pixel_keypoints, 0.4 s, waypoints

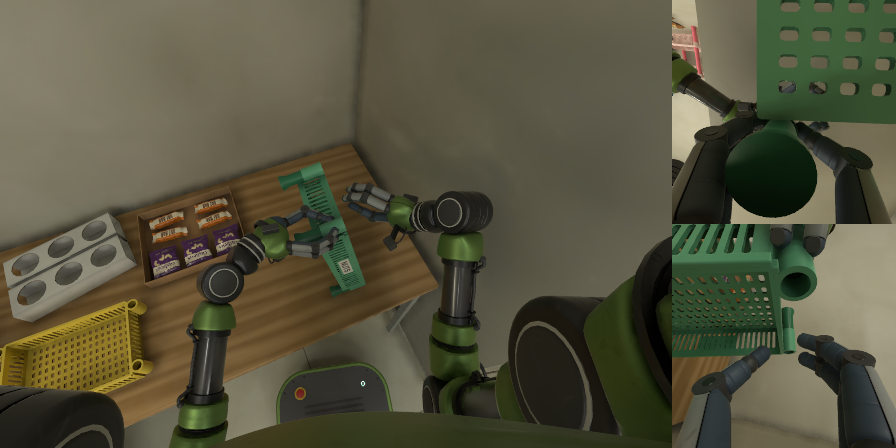R 37 -52 671, -89 -28 37, -22 -45 -87, 29, tips 0 -24 146, 12 23 147, -12 23 147. L -14 6 631, 97 -19 18, -25 -83 50, 20, tips 0 17 144, 12 -21 146, -12 -18 146. Base. Camera 921, 0 -51 -86

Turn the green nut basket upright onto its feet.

R542477541496470540490449537t500500500i500501500m500501500 L435520500491495494494510506t500467481i500534483m500529486 B500500500
